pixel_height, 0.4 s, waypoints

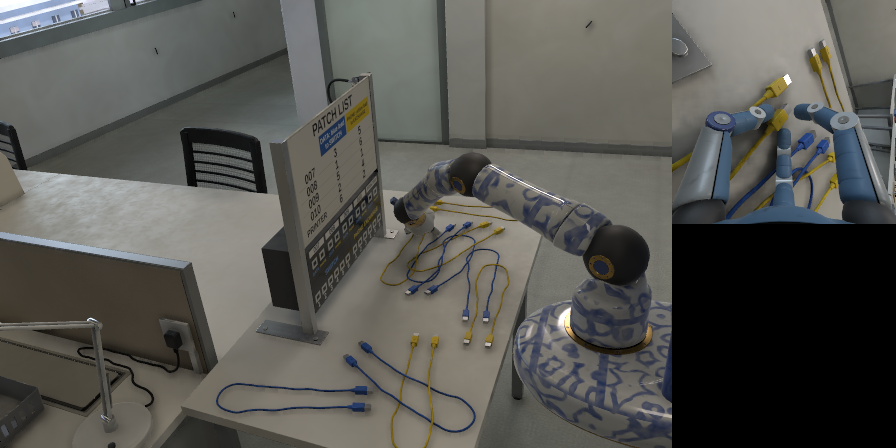R 168 917 1643, 27 62 74, 93 -37 -2, 28, tips 0 -22 146, 19 11 146, -19 11 146. Base. Camera 938, -6 47 88, 99 12 0

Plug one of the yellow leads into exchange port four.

R426226016500500500490t500508501i493497501m507497501 B500500500
